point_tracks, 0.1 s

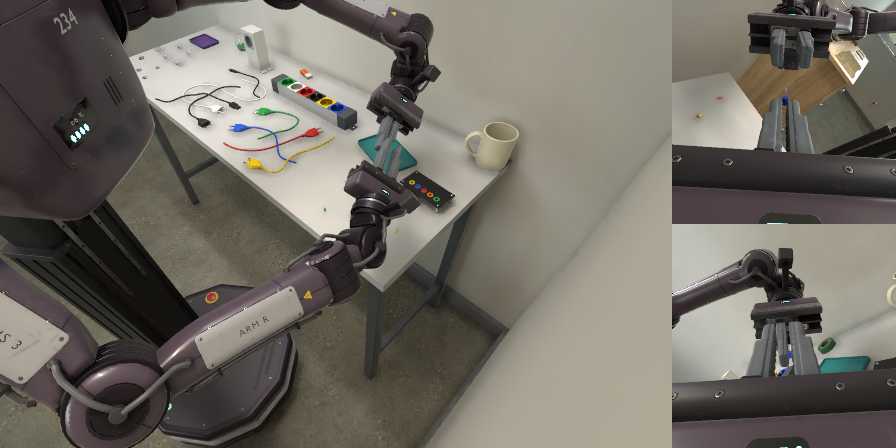R 103 -139 648, 30 -85 43, 81 47 35, 15. L 95 -158 703, -33 88 -35, -83 -45 -34, 4. Camera 1416, -5 -64 -77
0: (373.8, 201.8, 0.597)
1: (383.3, 143.6, 0.642)
2: (397.3, 153.6, 0.654)
10: (397.6, 100.2, 0.745)
11: (377.3, 141.6, 0.698)
12: (386.5, 147.8, 0.707)

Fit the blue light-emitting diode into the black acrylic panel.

0: (373.7, 200.2, 0.600)
1: (382.7, 142.9, 0.647)
2: (396.8, 152.7, 0.658)
10: (397.7, 100.4, 0.746)
11: (377.3, 141.0, 0.697)
12: (386.4, 147.3, 0.705)
